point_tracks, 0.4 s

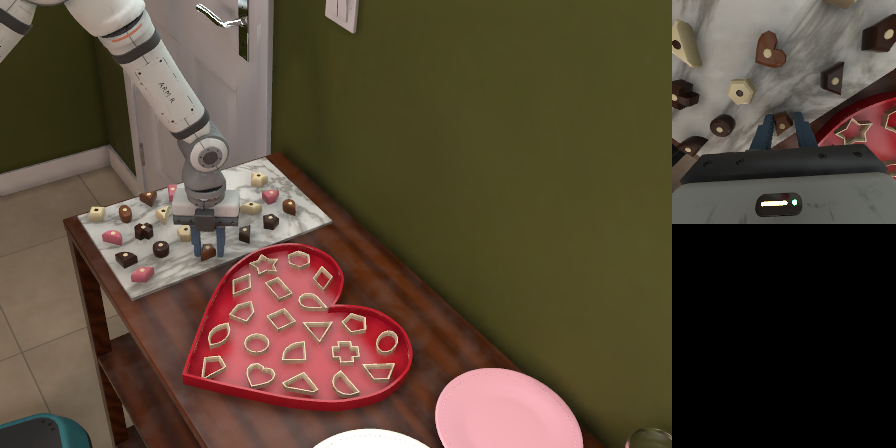R -232 45 1278, -7 77 63, 100 3 8, 30. Base. Camera 1657, 8 -77 -63
0: (205.1, 195.3, 1.202)
1: (194.3, 247.5, 1.276)
2: (221.9, 248.2, 1.280)
base: (0.000, 0.000, 0.000)

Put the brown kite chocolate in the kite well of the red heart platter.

0: (204.5, 192.8, 1.198)
1: (193.6, 245.2, 1.272)
2: (221.5, 246.0, 1.276)
